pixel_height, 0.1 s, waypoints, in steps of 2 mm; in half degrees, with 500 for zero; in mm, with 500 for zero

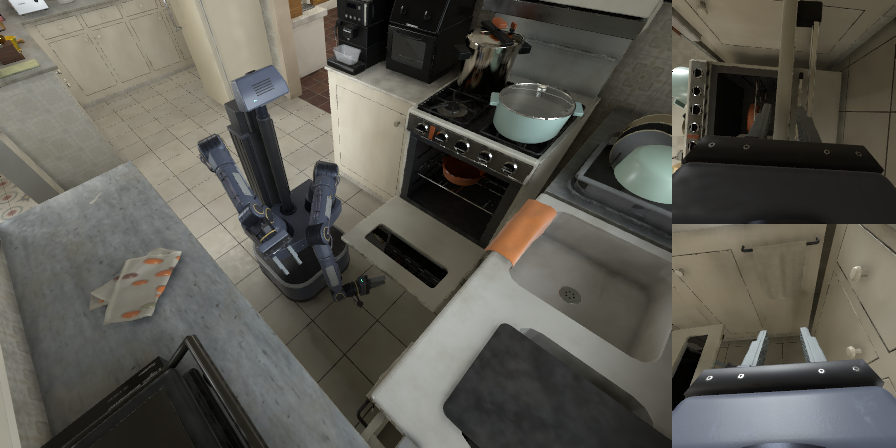R -201 874 532, 60 50 -62, -72 0 -69, 46. L 149 1296 698, 96 0 27, 0 100 0, 36. Camera 1665, -5 77 63, 100 6 0

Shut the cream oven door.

R291265396499500500500 L381281165500500500500
